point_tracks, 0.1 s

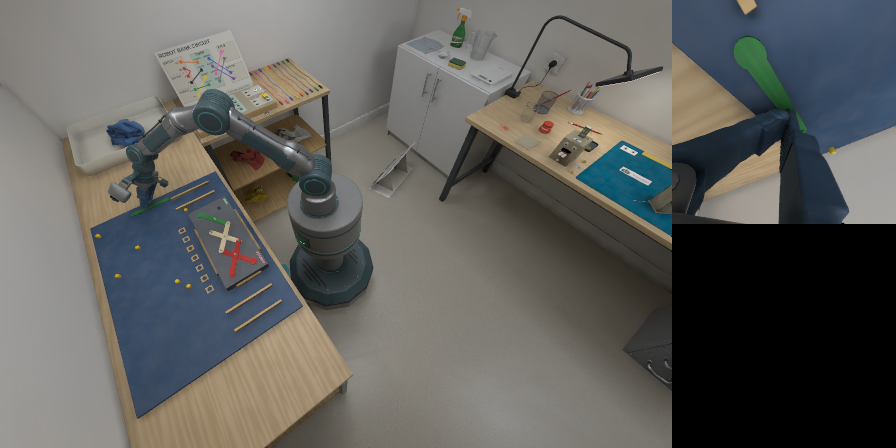R -805 -83 1181, -36 72 59, -11 59 -80, 0. Base. Camera 1778, -2 -56 -83
0: (143.0, 180.3, 1.110)
1: (145.7, 202.1, 1.188)
2: (142.6, 204.7, 1.173)
base: (0.000, 0.000, 0.000)

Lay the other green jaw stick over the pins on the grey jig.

0: (147.3, 177.4, 1.119)
1: (149.8, 199.2, 1.198)
2: (146.8, 201.7, 1.182)
base: (0.000, 0.000, -0.001)
